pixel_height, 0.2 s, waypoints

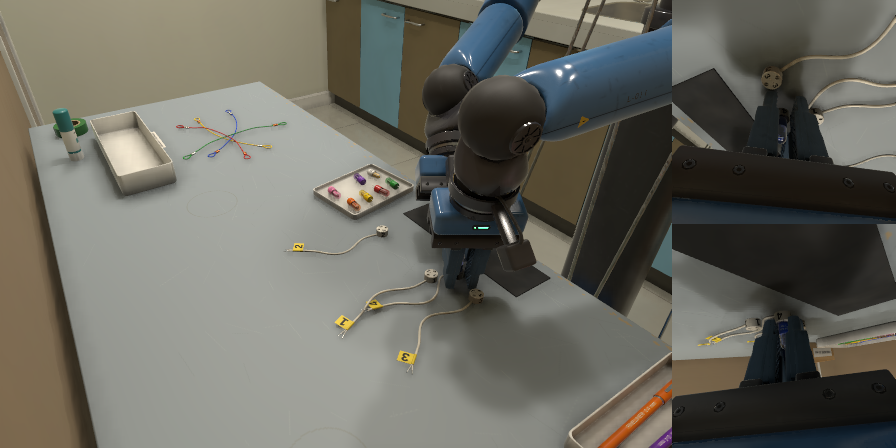R 149 380 480, -2 67 -74, 100 1 -2, 11. L 148 391 447, 0 99 17, -100 0 3, 16. Camera 408, -1 57 82, 100 2 0

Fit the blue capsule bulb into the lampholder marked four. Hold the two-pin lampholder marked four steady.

R456255021500500499497 L460273017500500500496
